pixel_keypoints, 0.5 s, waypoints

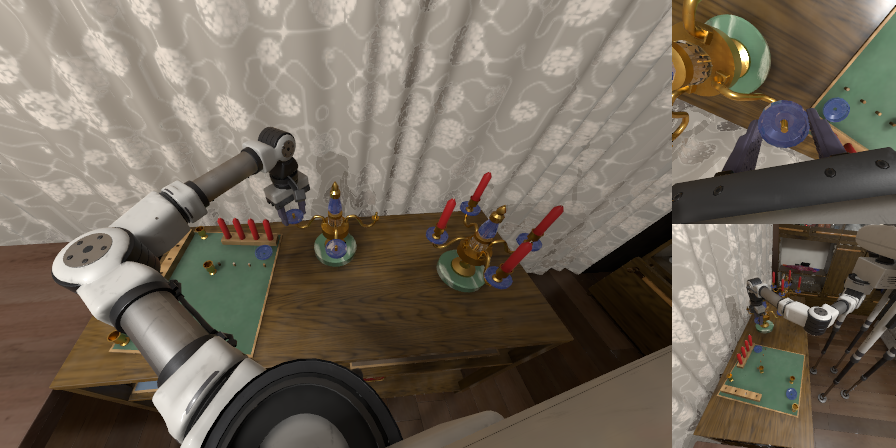R -122 -25 709, 4 68 73, -70 54 -47, 53. Base. Camera 1444, 0 -69 -73

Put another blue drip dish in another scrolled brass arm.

R449436500469474506444499494 B500500500
